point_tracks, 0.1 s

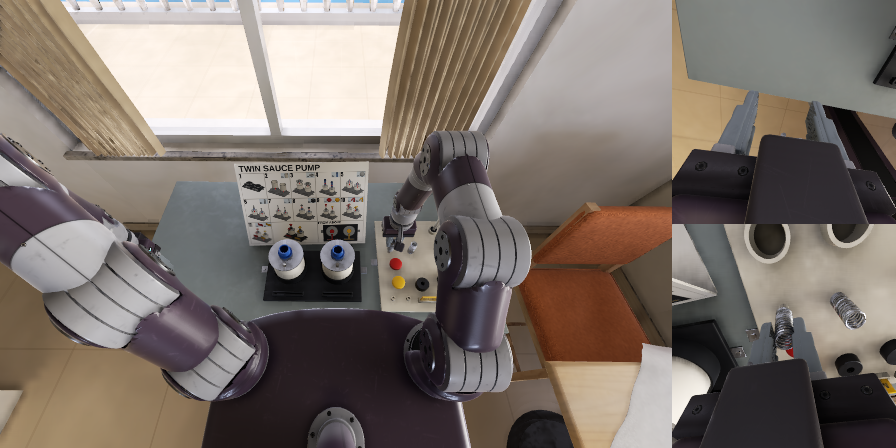R 191 60 895, 0 53 85, 100 0 0, 21. L -465 118 690, 1 53 85, 100 -3 0, 54. Base. Head 0 58. Camera 863, 0 -53 -85
0: (399.2, 221.7, 0.793)
1: (385.9, 240.8, 0.895)
2: (398.1, 240.8, 0.895)
10: (123.4, 247.6, 0.588)
11: (169.3, 268.3, 0.690)
12: (140.7, 269.1, 0.690)
base: (0.000, 0.000, 0.000)
head: (0.001, 1.014)

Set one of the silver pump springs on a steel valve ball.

0: (399.2, 216.0, 0.765)
1: (388.7, 236.4, 0.867)
2: (394.9, 236.4, 0.867)
10: (123.2, 247.8, 0.588)
11: (169.2, 268.4, 0.690)
12: (140.6, 269.2, 0.690)
